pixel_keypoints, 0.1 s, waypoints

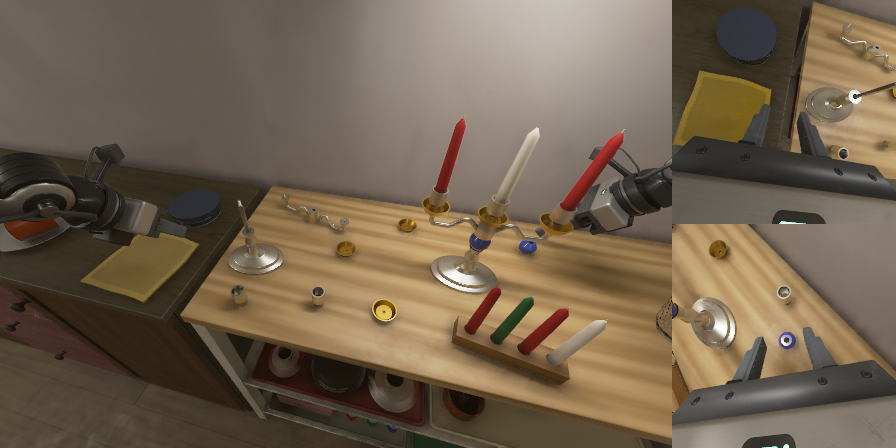R 443 0 572, -40 35 85, 69 -49 53, 52. L -314 9 513, 15 24 96, 97 18 -19, 39. Base. Head -5 43. Camera 479, 0 -74 -68

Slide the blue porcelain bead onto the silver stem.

R782470509705518508714493507 L272478503346510502319501502 B500500500 E502500
